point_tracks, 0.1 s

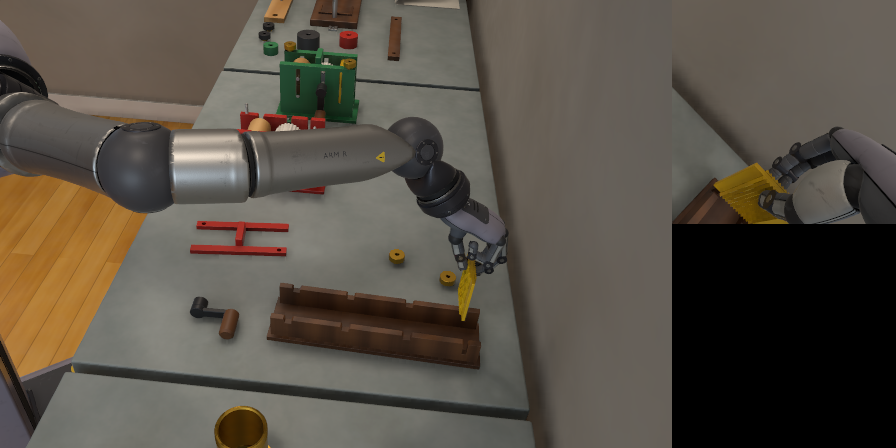R 178 52 849, -4 77 64, 99 12 -9, 6, tips 13 30 104, 20 48 105, 6 49 105, -9 34 50. Base. Camera 1515, 4 -77 -64
0: (487.6, 189.5, 0.773)
1: (460.6, 261.6, 0.850)
2: (480.5, 264.0, 0.848)
3: (0.013, 0.030, 0.104)
4: (0.020, 0.048, 0.105)
5: (0.006, 0.049, 0.105)
6: (-0.009, 0.034, 0.050)
base: (0.000, 0.000, 0.000)

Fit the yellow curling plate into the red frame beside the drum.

0: (462.4, 143.5, 0.788)
1: (440.4, 218.8, 0.865)
2: (455.4, 220.5, 0.863)
3: (0.014, 0.038, 0.101)
4: (0.019, 0.043, 0.104)
5: (0.005, 0.045, 0.103)
6: (-0.009, 0.034, 0.049)
